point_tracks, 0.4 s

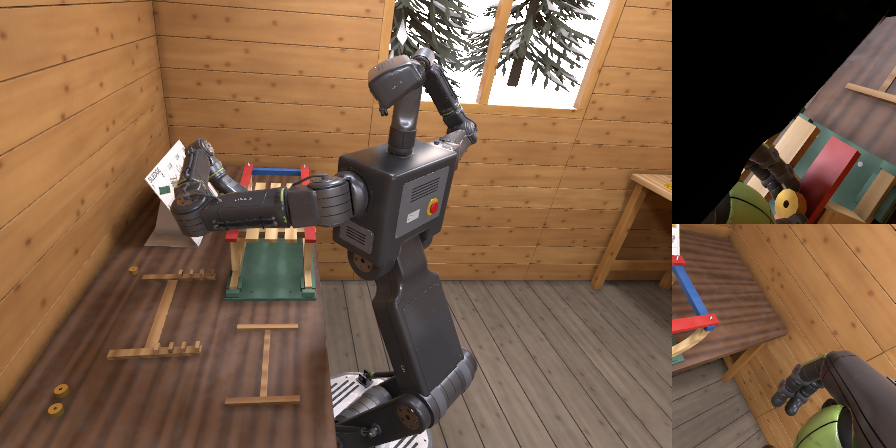R 193 -399 1479, -7 87 48, -58 -43 69, 34, tips 15 22 125, 24 71 126, 6 72 126, -10 40 66, -22 39 60. L -310 -12 1243, -6 86 51, -96 -19 20, 17, tips 17 -28 124, 24 -60 126, 6 -62 125, -10 -43 56, -22 -41 51. Base. Camera 831, 7 -87 -48
0: (393.0, 78.3, 1.421)
1: (393.5, 114.7, 1.460)
2: (383.4, 111.1, 1.498)
3: (0.015, 0.022, 0.125)
4: (0.024, 0.071, 0.126)
5: (0.006, 0.072, 0.126)
6: (-0.010, 0.040, 0.066)
7: (-0.022, 0.039, 0.060)
10: (230.6, 183.2, 1.182)
11: (227.6, 217.9, 1.247)
12: (238.8, 220.2, 1.239)
13: (0.017, -0.028, 0.124)
14: (0.024, -0.060, 0.126)
15: (0.006, -0.062, 0.125)
16: (-0.010, -0.043, 0.056)
17: (-0.022, -0.041, 0.051)
base: (0.000, 0.000, 0.000)

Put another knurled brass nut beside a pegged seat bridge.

0: (393.3, 78.4, 1.421)
1: (393.7, 114.8, 1.460)
2: (383.6, 111.1, 1.498)
4: (0.024, 0.072, 0.126)
5: (0.006, 0.071, 0.126)
7: (-0.021, 0.039, 0.059)
10: (231.2, 182.8, 1.185)
11: (233.1, 217.2, 1.253)
12: (234.7, 220.6, 1.236)
13: (0.016, -0.033, 0.124)
14: (0.024, -0.058, 0.125)
15: (0.006, -0.060, 0.124)
16: (-0.010, -0.044, 0.056)
17: (-0.021, -0.041, 0.051)
